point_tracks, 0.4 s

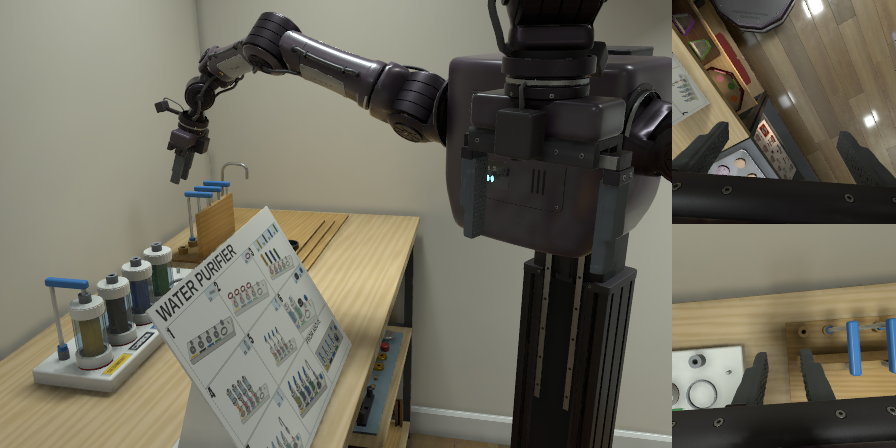R -373 -114 1497, -32 87 38, 23 -31 92, 32. L 169 13 535, 2 95 32, 68 22 -70, 110. Base. Camera 1363, -2 -95 -32
0: (190.3, 128.6, 1.452)
1: (173.7, 177.9, 1.473)
2: (183.7, 172.6, 1.521)
10: (544.4, 95.4, 0.496)
11: (607.5, 257.4, 0.489)
12: (469.3, 221.1, 0.580)
base: (0.000, 0.000, 0.000)

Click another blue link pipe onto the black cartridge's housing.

0: (204.8, 131.2, 1.538)
1: (187.8, 177.2, 1.560)
2: (197.0, 172.2, 1.608)
10: (544.4, 95.1, 0.497)
11: (607.5, 256.9, 0.489)
12: (469.4, 220.8, 0.580)
